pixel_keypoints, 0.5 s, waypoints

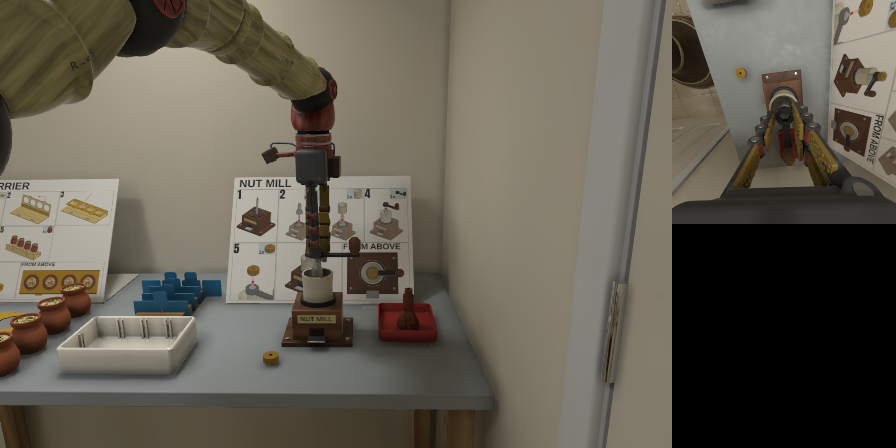R -37 38 916, 1 97 25, 12 -25 96, 27. Camera 444, -2 -97 -25

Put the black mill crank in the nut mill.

R478445504477543509481535499
